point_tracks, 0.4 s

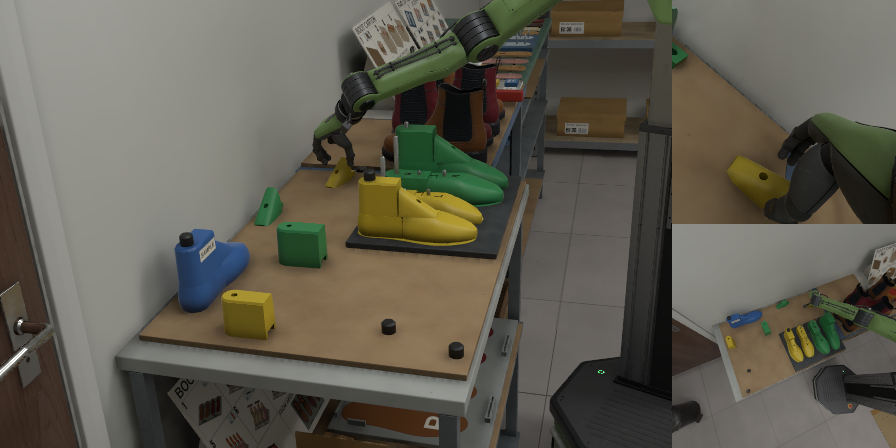R 4 -152 2005, 24 73 64, -85 -16 51, 51, tips 14 14 125, 24 80 125, 6 80 125, -10 40 66. Base. Camera 746, -7 -91 -41
0: (324.0, 117.9, 1.928)
1: (349.4, 160.7, 1.986)
2: (324.1, 156.9, 2.023)
3: (0.014, 0.014, 0.125)
4: (0.024, 0.080, 0.125)
5: (0.006, 0.080, 0.125)
6: (-0.010, 0.040, 0.066)
base: (0.000, 0.000, 0.000)

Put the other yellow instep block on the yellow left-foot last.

0: (324.8, 133.1, 1.942)
1: (349.9, 175.1, 2.001)
2: (324.8, 171.1, 2.037)
4: (0.024, 0.080, 0.126)
5: (0.007, 0.079, 0.126)
